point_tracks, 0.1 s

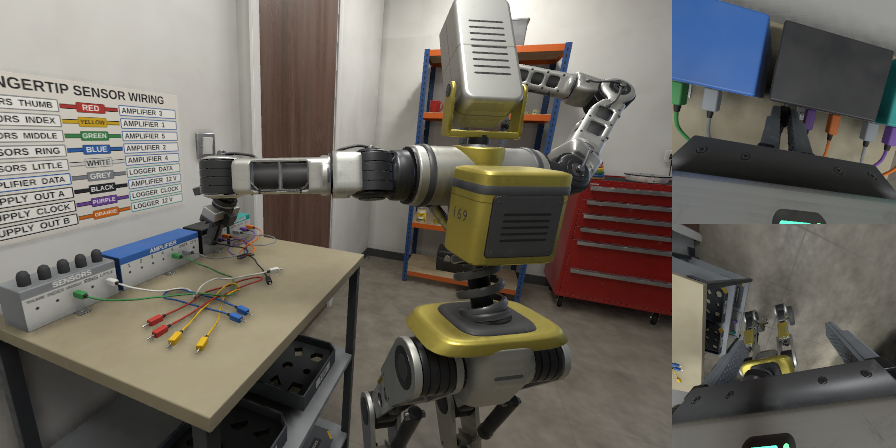R 419 -212 965, -4 96 27, 98 -1 20, 110. L -382 49 1031, -41 83 38, 38 -23 90, 12. Base. Camera 388, 4 -96 -27
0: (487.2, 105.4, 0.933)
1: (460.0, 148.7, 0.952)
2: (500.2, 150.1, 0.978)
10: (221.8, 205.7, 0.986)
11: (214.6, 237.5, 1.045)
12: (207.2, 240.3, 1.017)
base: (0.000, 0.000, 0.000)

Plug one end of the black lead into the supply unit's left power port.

0: (486.5, 105.4, 0.934)
1: (459.4, 148.7, 0.953)
2: (499.7, 150.1, 0.979)
10: (218.7, 205.7, 0.988)
11: (209.9, 237.6, 1.043)
12: (205.3, 239.3, 1.025)
